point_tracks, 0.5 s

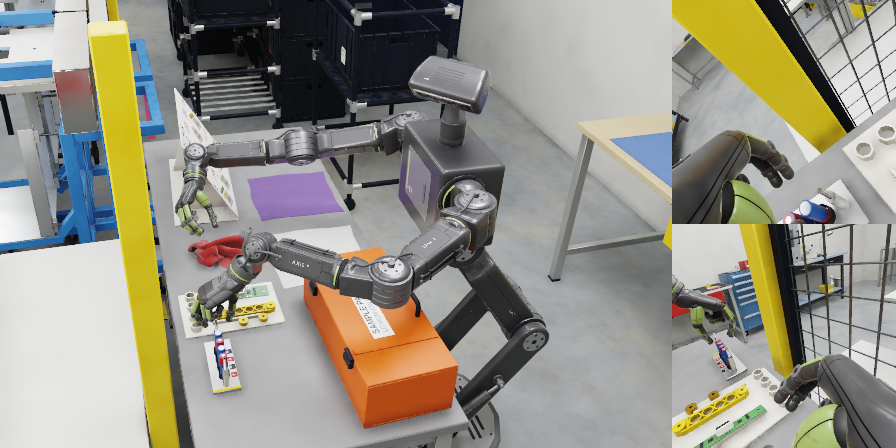R -346 8 1988, 52 85 -6, -61 32 -73, 40, tips 15 19 125, 24 74 125, 7 74 125, -10 40 66, -22 39 59. L -275 218 1719, -3 83 55, 97 -11 22, 39, tips 15 -20 124, 24 -74 125, 6 -74 126, -10 -41 66, -21 -39 60. Base. Camera 1257, 3 -83 -55
0: (182.7, 187.5, 1.994)
1: (213.5, 222.3, 2.009)
2: (197.1, 229.5, 1.966)
3: (0.015, 0.019, 0.125)
4: (0.024, 0.074, 0.125)
5: (0.007, 0.074, 0.125)
6: (-0.010, 0.040, 0.066)
7: (-0.022, 0.039, 0.059)
10: (212.6, 276.3, 1.652)
11: (228.6, 315.7, 1.725)
12: (202.8, 319.2, 1.713)
13: (0.015, -0.020, 0.124)
14: (0.024, -0.074, 0.125)
15: (0.006, -0.074, 0.126)
16: (-0.010, -0.041, 0.066)
17: (-0.021, -0.039, 0.060)
base: (0.000, 0.000, 0.000)

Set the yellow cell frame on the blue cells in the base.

0: (182.7, 187.6, 1.994)
1: (213.6, 222.3, 2.010)
2: (197.0, 229.6, 1.966)
5: (0.007, 0.074, 0.126)
6: (-0.010, 0.040, 0.065)
7: (-0.021, 0.039, 0.059)
10: (216.1, 261.3, 1.659)
11: (232.4, 303.1, 1.726)
12: (206.0, 302.7, 1.725)
13: (0.015, -0.019, 0.124)
14: (0.024, -0.075, 0.125)
15: (0.006, -0.075, 0.126)
